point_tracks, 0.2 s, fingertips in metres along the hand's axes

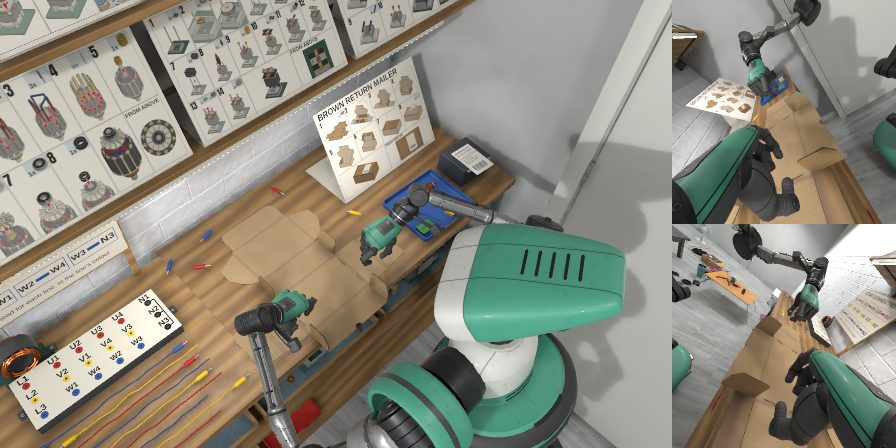R 105 101 1594, -16 67 72, -80 34 -50, 17, tips 17 25 107, 17 69 108, 6 44 74, -10 41 66, -21 39 60. L -88 245 1481, 9 50 86, -63 70 -35, 17, tips 17 -25 107, 17 -69 107, 6 -43 74, -10 -40 66, -21 -39 60. Base. Camera 1410, 1 -61 -79
0: (383.6, 230.8, 1.508)
1: (378.8, 257.7, 1.603)
2: (368.5, 262.7, 1.585)
3 thumb: (0.017, 0.025, 0.107)
4 index: (0.017, 0.069, 0.108)
5 middle: (0.006, 0.044, 0.074)
6 ring: (-0.010, 0.041, 0.066)
7 little: (-0.021, 0.039, 0.060)
10: (293.2, 301.6, 1.378)
11: (295.5, 325.7, 1.474)
12: (304.8, 314.7, 1.487)
13 thumb: (0.017, -0.025, 0.107)
14 index: (0.017, -0.069, 0.107)
15 middle: (0.006, -0.043, 0.074)
16 ring: (-0.010, -0.040, 0.066)
17 little: (-0.021, -0.039, 0.060)
base: (0.000, 0.000, 0.000)

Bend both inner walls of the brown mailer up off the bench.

0: (389.0, 217.4, 1.541)
1: (384.8, 244.2, 1.638)
2: (374.6, 248.9, 1.620)
6 ring: (-0.010, 0.040, 0.066)
10: (271.9, 308.0, 1.371)
11: (275.2, 332.1, 1.467)
12: (284.6, 321.0, 1.481)
13 thumb: (0.017, -0.025, 0.106)
14 index: (0.017, -0.069, 0.108)
15 middle: (0.006, -0.044, 0.074)
base: (0.000, 0.000, 0.001)
